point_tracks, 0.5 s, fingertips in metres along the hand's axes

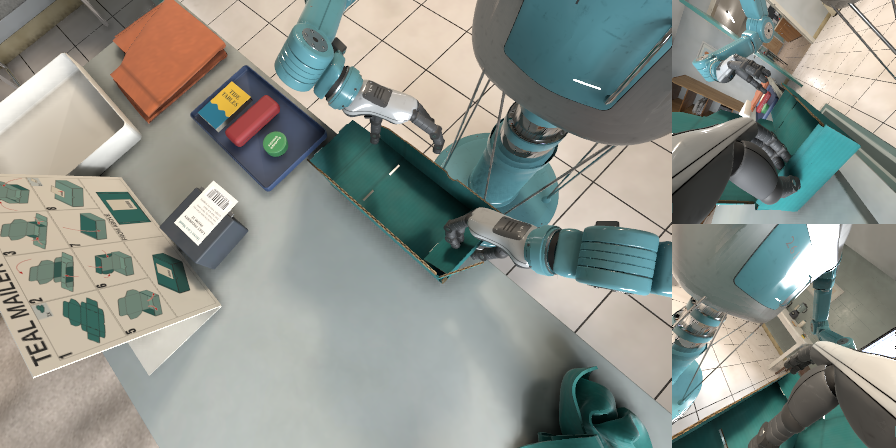R 122 -148 601, 38 44 81, 85 17 -49, 96, tips 15 -12 123, 21 106 124, 4 106 125. L 228 39 585, -10 40 91, 72 66 -20, 20, tips 14 -30 124, 20 -65 124, 4 -64 122. Base. Camera 1463, -15 -30 -94
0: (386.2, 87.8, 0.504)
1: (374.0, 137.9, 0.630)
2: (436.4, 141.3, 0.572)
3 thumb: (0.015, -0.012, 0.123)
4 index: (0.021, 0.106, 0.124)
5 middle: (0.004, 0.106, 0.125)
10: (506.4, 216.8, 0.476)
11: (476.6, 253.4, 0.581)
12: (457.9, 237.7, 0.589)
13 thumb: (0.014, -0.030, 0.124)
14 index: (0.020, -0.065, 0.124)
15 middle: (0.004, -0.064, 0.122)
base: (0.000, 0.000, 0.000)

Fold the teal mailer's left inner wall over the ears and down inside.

0: (309.3, 88.9, 0.555)
1: (335.7, 119.6, 0.680)
2: (364.5, 145.0, 0.602)
3 thumb: (0.015, -0.013, 0.123)
4 index: (0.021, 0.106, 0.125)
10: (502.1, 218.2, 0.487)
11: (471.8, 250.9, 0.594)
12: (460.0, 241.1, 0.600)
13 thumb: (0.019, -0.060, 0.112)
14 index: (0.021, -0.053, 0.120)
15 middle: (0.005, -0.059, 0.122)
